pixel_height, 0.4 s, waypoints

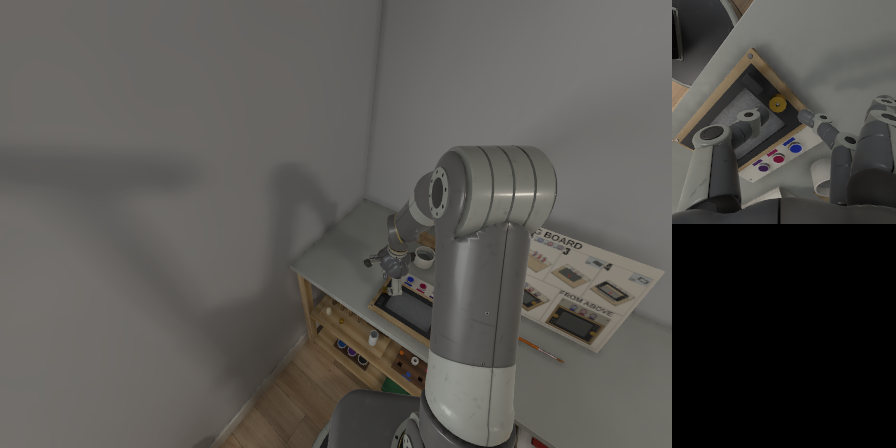R 188 737 487, 0 100 2, -14 -2 99, 38, tips 0 -32 176, 30 116 164, 0 30 178, -30 117 163. Base. Camera 808, 0 68 73, 100 0 0

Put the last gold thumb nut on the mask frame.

R394254086508456485503t500499500i500508493m500502500r500507495
